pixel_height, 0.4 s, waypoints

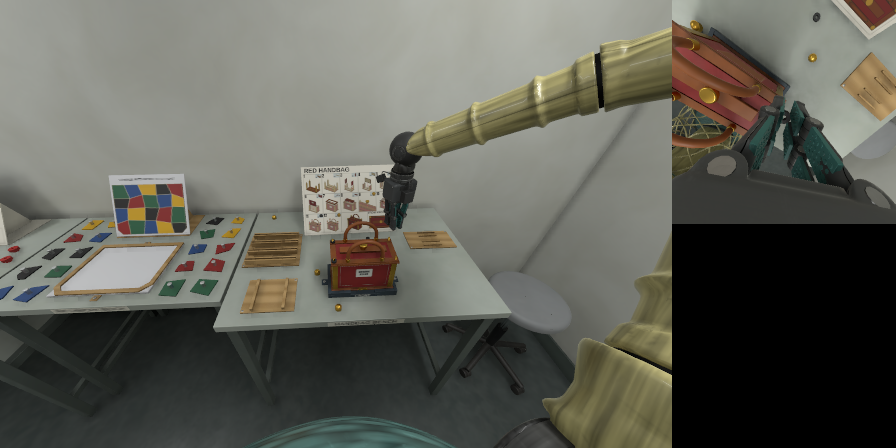R 184 422 585, 1 100 0, 92 -1 39, 11. Base. Camera 648, 0 59 80, 100 0 0

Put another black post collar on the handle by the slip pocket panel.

R392225209500499500489 B500500500
